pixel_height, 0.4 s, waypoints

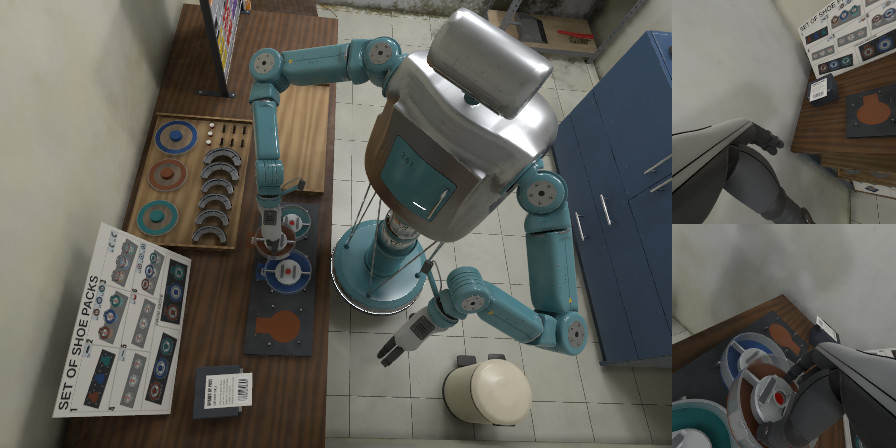R -76 1084 445, 0 100 1, -3 1 -100, 38, tips 16 11 124, 15 84 125, 6 45 62. L 231 906 143, 0 100 0, 73 0 69, 96, tips 15 12 123, 21 -106 124, 4 -106 125. Base. Camera 1176, 8 90 42, 100 -9 0

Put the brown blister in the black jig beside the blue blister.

R278287086499500501485t500508500i501492500m500500500 L399338270500500500500 B500500500
